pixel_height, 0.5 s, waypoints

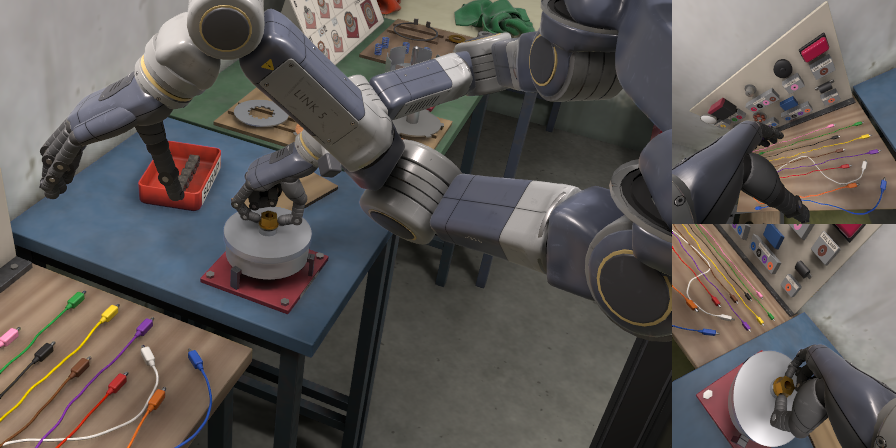R -35 712 980, 1 100 0, -100 1 6, 14, tips 17 27 107, 17 67 108, 6 45 63, -10 42 56, -22 42 51. L -183 465 692, 0 100 0, 100 0 -8, 96, tips 15 12 123, 21 -106 124, 4 -106 125, -13 -107 122, -28 -104 102. Base. Camera 803, 6 58 81, 100 -9 0

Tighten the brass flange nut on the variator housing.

R269225089500554501505t500497500i500503500m500500500r500499500l500500500 L117183337500500500500 B500500500
